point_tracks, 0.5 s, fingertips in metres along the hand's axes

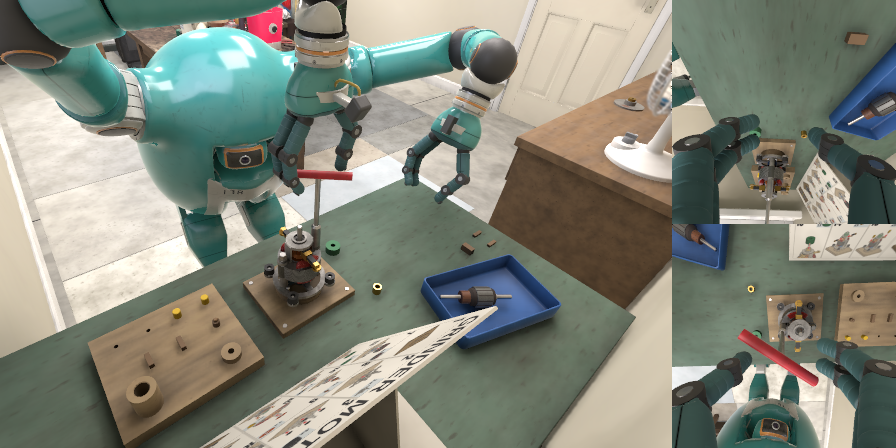R -25 -74 521, -6 76 65, -77 38 -51, 65, tips 0 -42 146, 12 41 147, -12 41 147. L 172 -71 712, -38 85 37, 64 53 -56, 49, tips 0 34 146, 12 -33 147, -12 -33 147. Base. Camera 526, 7 -76 -65
0: (319.7, 82.4, 0.444)
1: (340.5, 160.1, 0.543)
2: (291.6, 179.2, 0.499)
3 thumb: (0.000, -0.042, 0.146)
4 index: (0.012, 0.041, 0.147)
5 middle: (-0.012, 0.041, 0.147)
10: (457.7, 125.5, 0.668)
11: (440.3, 194.3, 0.692)
12: (412.1, 177.0, 0.731)
13 thumb: (0.000, 0.034, 0.146)
14 index: (0.012, -0.033, 0.147)
15 middle: (-0.012, -0.033, 0.147)
base: (0.000, 0.000, 0.000)

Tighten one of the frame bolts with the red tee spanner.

0: (318.6, 69.2, 0.436)
1: (326.7, 146.1, 0.543)
2: (304.8, 174.6, 0.483)
3 thumb: (0.000, -0.040, 0.146)
4 index: (0.012, 0.038, 0.147)
5 middle: (-0.012, 0.040, 0.147)
10: (457.8, 125.4, 0.668)
11: (440.6, 194.3, 0.692)
12: (412.0, 176.8, 0.731)
